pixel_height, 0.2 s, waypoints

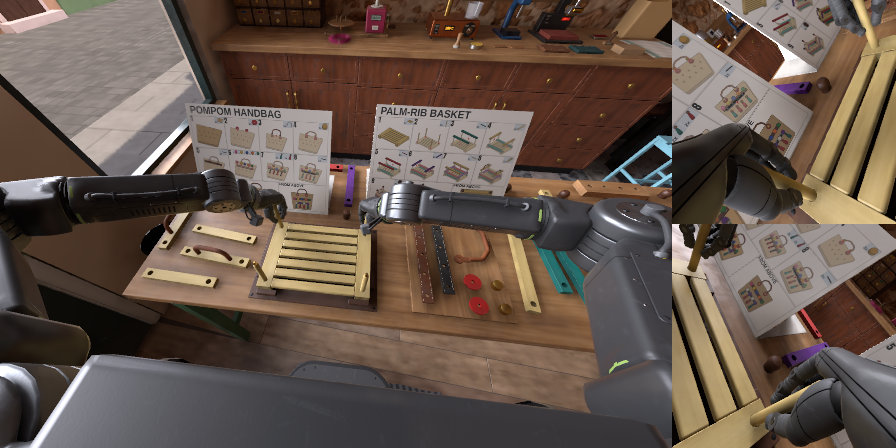R 84 492 363, 1 100 0, -38 1 93, 5, tips 13 29 104, 18 49 106, 3 45 105, -10 42 102, -23 43 91. L -162 492 388, 0 100 0, -57 0 -82, 6, tips 13 -29 105, 18 -50 105, 3 -45 105, -10 -42 103, -23 -43 92. Base. Camera 568, 0 80 60, 100 0 0

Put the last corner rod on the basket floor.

R365226065500498500495t501505499i499496499m500500500r500501500l500501500 L278219065500500500494t501496499i500502499m500500500r500499500l500499500 B500500500
